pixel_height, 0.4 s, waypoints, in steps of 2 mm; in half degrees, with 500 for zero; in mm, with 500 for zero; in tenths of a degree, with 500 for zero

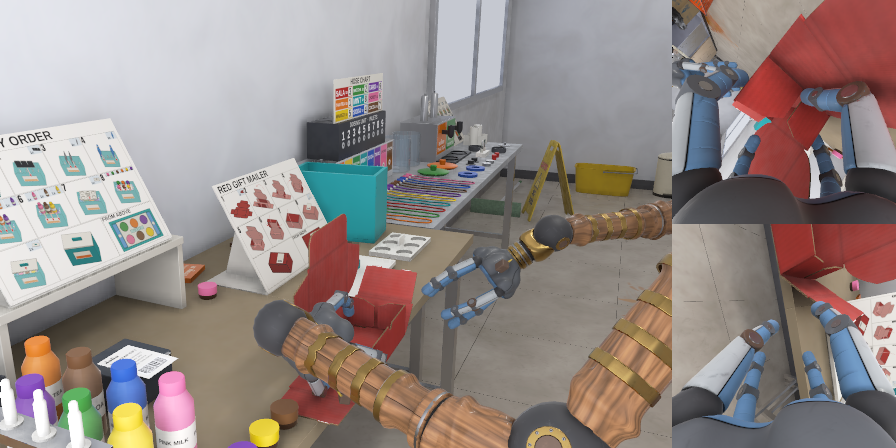R 253 579 1305, -81 58 -5, -23 -23 95, 66, tips 0 -24 188, 64 3 191, -1 62 191, -63 2 191. L 6 563 1061, 31 54 78, -23 84 -49, 98, tips 0 45 178, 78 1 182, 0 -73 179, -74 3 183. Base. Camera 1377, 0 29 96, 100 0 0

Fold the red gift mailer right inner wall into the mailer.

R446303399500500500629t500416492i546497488m500548488r453499487 L338350405501500498506t500505501i496500501m500500499r504499500 B500500500
